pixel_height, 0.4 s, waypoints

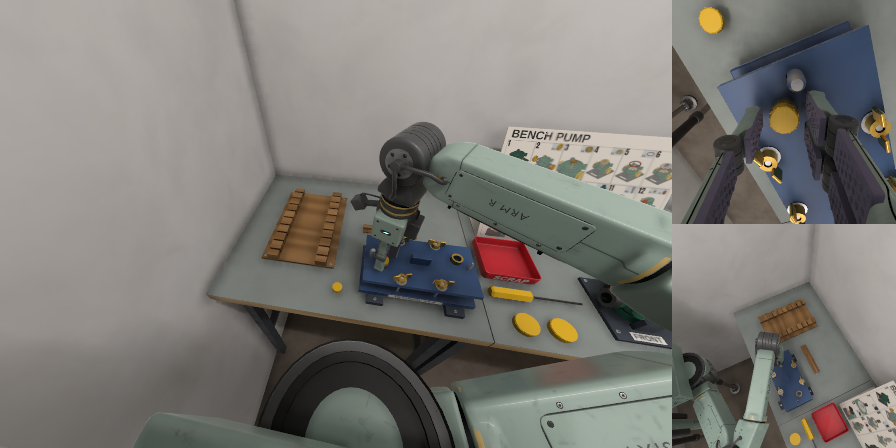R 105 409 278, 0 100 -1, 52 1 85, 34. Base. Camera 519, 0 74 67, 100 0 0

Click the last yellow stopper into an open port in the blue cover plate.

R385250128501500500499
